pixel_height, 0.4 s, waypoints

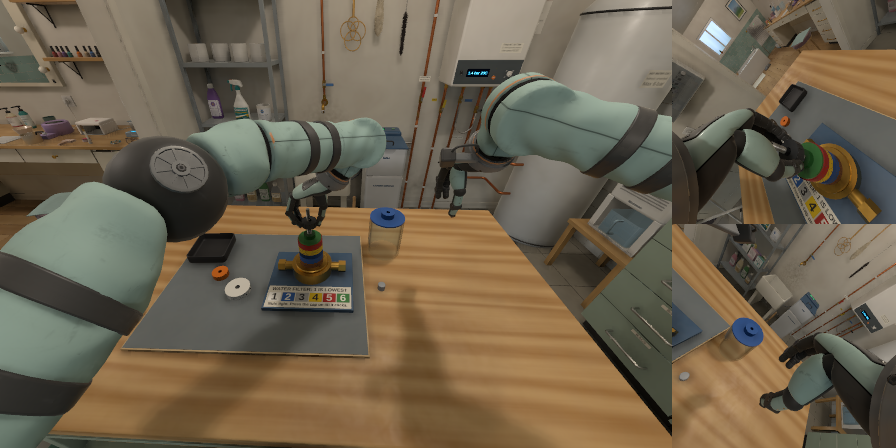R 208 248 408, 0 100 0, 2 0 100, 50, tips 12 8 105, 18 70 105, 3 71 105. L -59 316 442, -1 100 -1, 99 1 -14, 24, tips 14 -21 105, 18 -58 105, 3 -57 105. Base. Head 1 28. Camera 487, 0 59 81, 100 0 0

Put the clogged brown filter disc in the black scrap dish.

R418205226501504514527t500486500i500513500m500513500 L293201219500548500484t502480495i499516495m500506498 B500500500
